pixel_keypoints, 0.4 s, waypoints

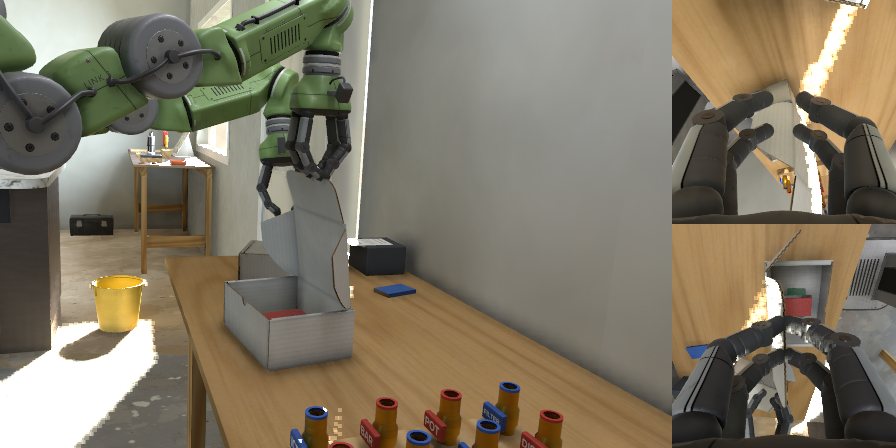R -29 -84 919, -4 98 18, -88 5 -48, 0, tips 18 -5 145, 18 5 145, -18 5 145, -18 -5 145. L -101 -31 1148, 7 100 -6, 99 -7 8, 20, tips 19 18 147, 18 -18 147, -18 -18 146, -18 18 147. Base. Camera 372, 6 -98 -17

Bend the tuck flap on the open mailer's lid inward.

R465342491467456490456456490t500504499i500492497m500493497r500506498 L447389501462475502439478501t500500500i500500500m500500500r500501500 B500500500
